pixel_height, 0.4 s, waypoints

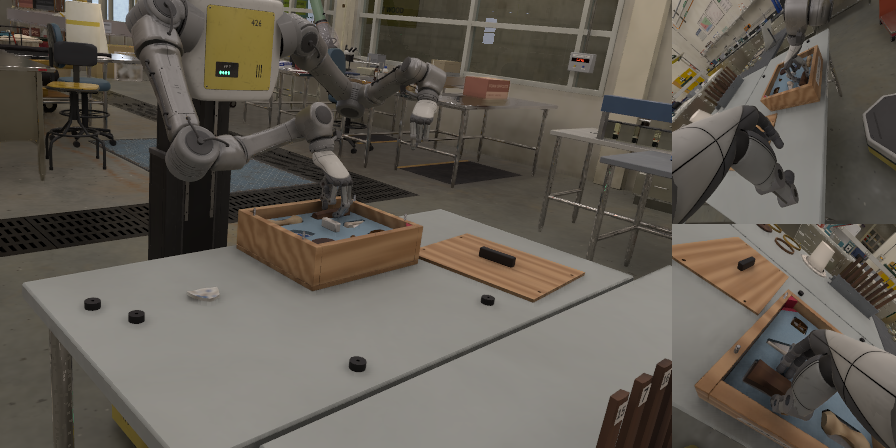R 35 439 1539, -9 99 9, 67 13 -73, 33, tips 15 27 134, 26 76 135, 7 76 135, -11 44 71. L 273 316 1878, 0 100 0, 22 0 98, 23, tips 15 -24 123, 17 -78 124, 7 -47 80, -11 -43 71. Base. Camera 529, 3 30 95, 99 -10 0

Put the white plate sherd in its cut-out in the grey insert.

R330207089500500500484t501507499i500495500m500495499r500500499 L413147212500500499501t500500500i500500500m500500500r500500500 B500500500
